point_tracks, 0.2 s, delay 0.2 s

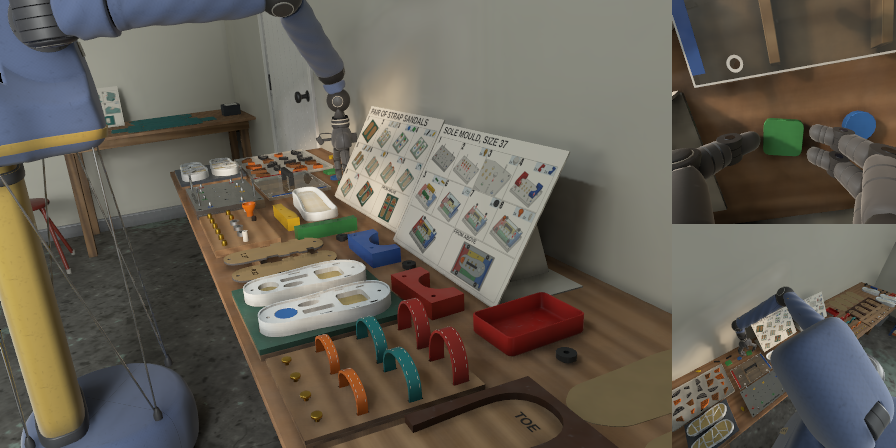R 32 -151 1949, 9 94 31, -12 -30 95, 59, tips 0 -41 167, 15 40 168, -15 40 168. Base. Camera 474, -9 -94 -32
0: (341.4, 143.1, 1.911)
1: (346.1, 181.0, 1.912)
2: (343.0, 175.7, 1.986)
3: (0.000, -0.041, 0.167)
4: (0.015, 0.040, 0.168)
5: (-0.015, 0.040, 0.168)
base: (0.000, 0.000, 0.000)

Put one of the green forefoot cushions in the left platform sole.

0: (341.8, 144.9, 1.914)
1: (346.5, 182.7, 1.914)
2: (343.4, 177.3, 1.988)
4: (0.015, 0.041, 0.169)
